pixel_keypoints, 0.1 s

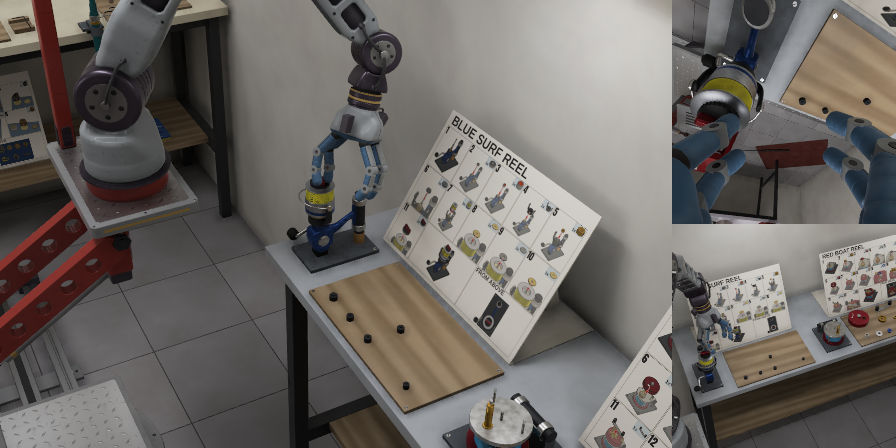R 15 -72 1693, -22 93 28, 82 33 -46, 76, tips 19 -46 147, 18 46 147, -18 45 146, -18 -46 147. Base. Camera 1105, 1 -82 -58

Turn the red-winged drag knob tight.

R513351495479433494520456496t500503501i500500500m500499500r500500500 B500500500
